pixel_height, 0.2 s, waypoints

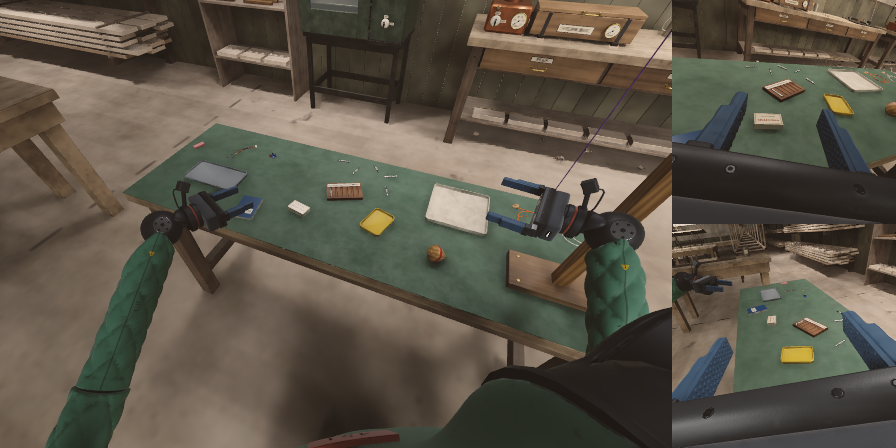R 376 456 493, -82 7 56, 55 -13 82, 110. L -265 555 604, 73 13 67, 68 1 -74, 70. Camera 740, 0 74 67, 100 0 0

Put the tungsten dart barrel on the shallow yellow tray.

R500198283500500500500 L253193177487494505460
